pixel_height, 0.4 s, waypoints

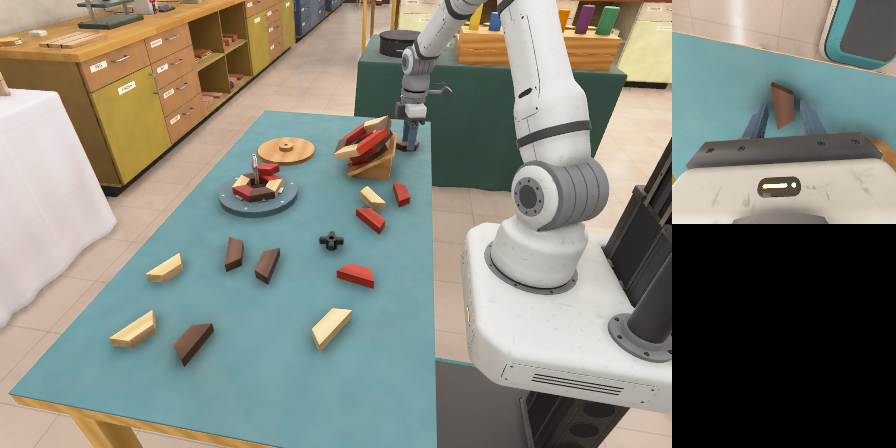R 211 489 1069, 0 100 0, 9 0 -100, 46. Base. Camera 513, 0 59 81, 100 0 0

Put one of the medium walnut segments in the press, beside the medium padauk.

R408143018 B500500500
